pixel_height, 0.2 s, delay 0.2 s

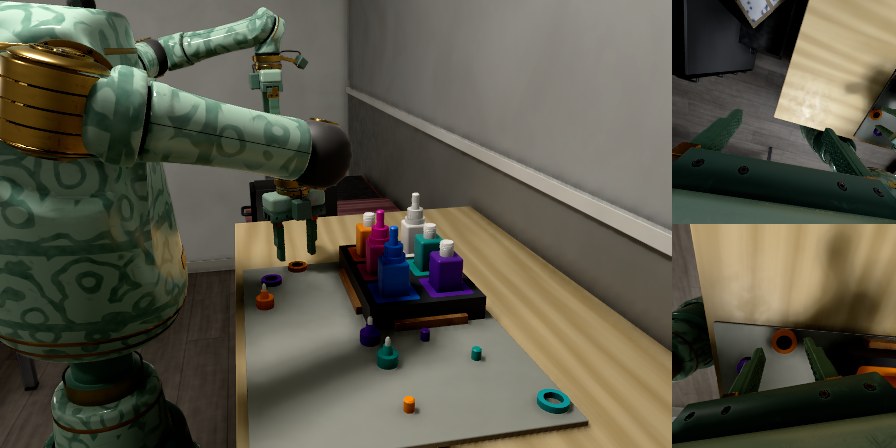R -85 402 1001, 0 100 0, 88 -1 48, 54. L -158 196 1328, 1 100 0, 24 0 -97, 110. Base. Camera 449, -1 33 94, 100 2 0

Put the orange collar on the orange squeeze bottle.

R296259028500500500500 L271120253
